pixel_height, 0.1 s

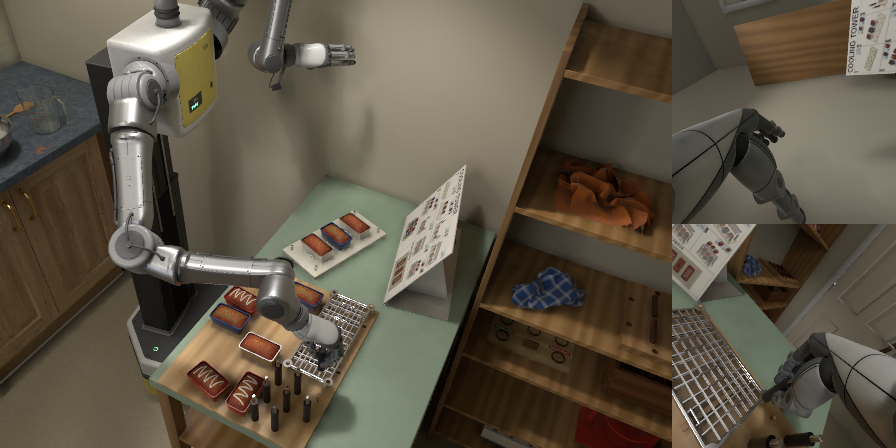R 40 1111 789, 0 100 -1, 100 0 -9, 11, tips 16 36 134, 25 63 135, 6 63 136, -11 56 132. L 42 730 1573, 53 37 76, -84 35 42, 104, tips 9 10 133, 25 -112 135, 6 -113 135, -11 -113 131. Camera 1245, 4 66 75, 100 -7 0

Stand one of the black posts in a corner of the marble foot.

R325335134501487500489t501521493i499489496m500491496r500500500 L333061515
